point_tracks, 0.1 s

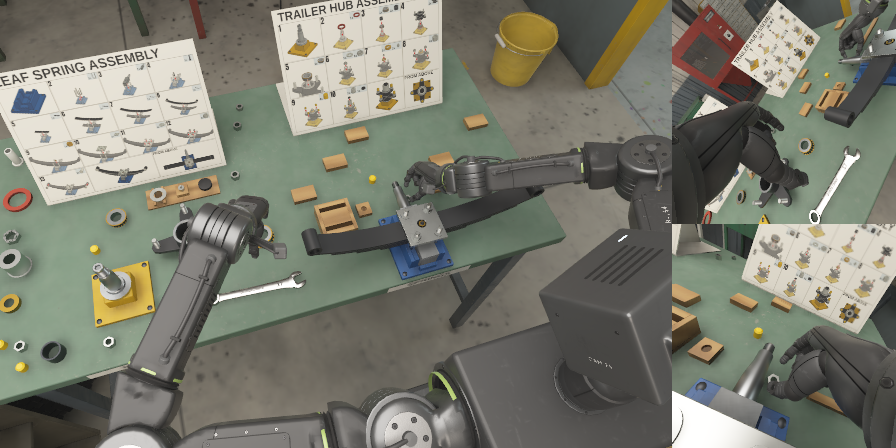R 174 -78 1130, -36 53 77, -25 -85 47, 17, tips 12 19 105, 13 60 105, 5 37 63, -8 34 56, -18 33 50. L -134 16 849, -3 49 87, -14 86 -48, 45, tips 13 0 104, 13 -79 106, 6 -37 62, -8 -34 55, -18 -33 50. Base. Camera 988, 3 -48 -88
0: (435.7, 157.2, 1.037)
1: (411.7, 196.1, 1.121)
2: (406.7, 183.2, 1.138)
3: (0.012, 0.019, 0.105)
4: (0.013, 0.060, 0.105)
5: (0.005, 0.037, 0.063)
6: (-0.008, 0.034, 0.056)
7: (-0.018, 0.033, 0.050)
10: (250.2, 195.7, 0.744)
11: (254.9, 248.5, 0.833)
12: (262.8, 216.3, 0.865)
13: (0.013, 0.000, 0.104)
14: (0.013, -0.079, 0.106)
15: (0.006, -0.037, 0.062)
16: (-0.008, -0.034, 0.055)
17: (-0.018, -0.033, 0.050)
base: (0.000, 0.000, 0.000)

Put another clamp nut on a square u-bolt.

0: (435.6, 157.9, 1.039)
1: (411.6, 196.6, 1.123)
2: (406.6, 183.8, 1.140)
3: (0.013, 0.019, 0.105)
4: (0.012, 0.060, 0.106)
5: (0.005, 0.037, 0.062)
10: (250.3, 195.8, 0.744)
11: (254.9, 248.5, 0.833)
12: (262.8, 216.4, 0.864)
15: (0.006, -0.036, 0.061)
16: (-0.008, -0.034, 0.054)
